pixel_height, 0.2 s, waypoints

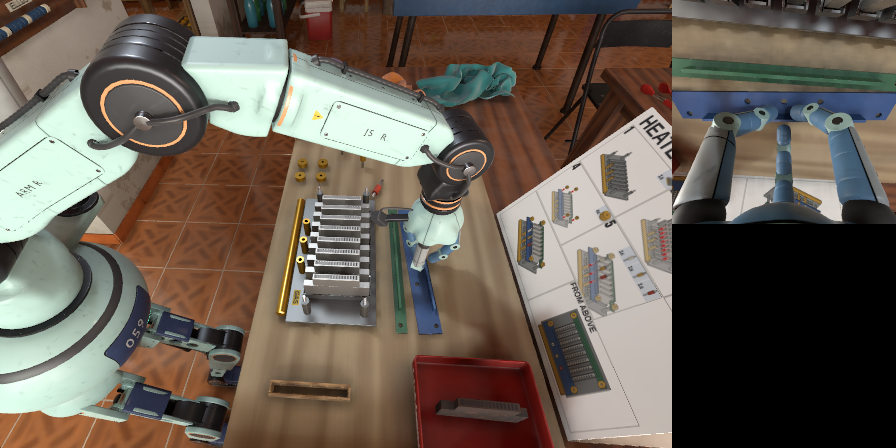R 146 525 349, 0 100 -1, 49 1 87, 18, tips 0 -17 146, 15 8 146, -15 8 146. Base. Camera 566, -3 77 64, 100 3 0

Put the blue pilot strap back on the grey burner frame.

R422257037500500500501t500500500i500500500m500500500 B500500500
